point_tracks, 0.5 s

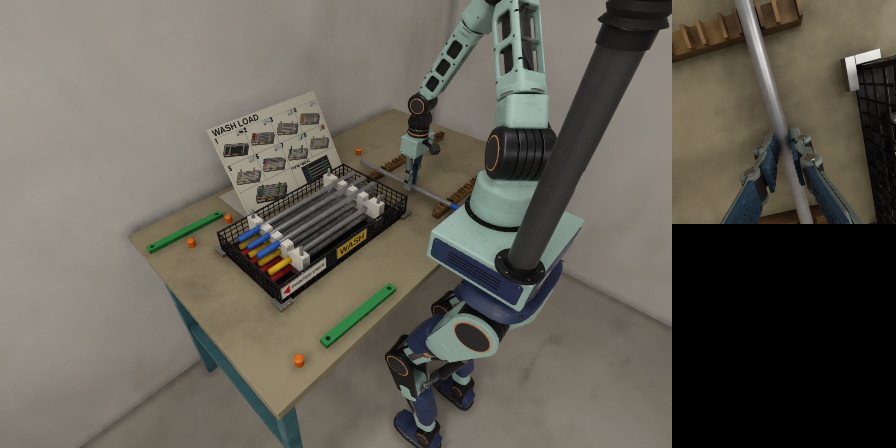R 254 -140 1245, 1 76 66, -70 47 -53, 17. Base. Camera 752, -1 -76 -65
0: (414.5, 150.5, 1.167)
1: (413.0, 179.6, 1.255)
2: (406.6, 184.0, 1.236)
base: (0.000, 0.000, 0.000)

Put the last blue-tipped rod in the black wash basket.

0: (415.2, 145.1, 1.154)
1: (412.3, 175.9, 1.238)
2: (408.7, 178.3, 1.228)
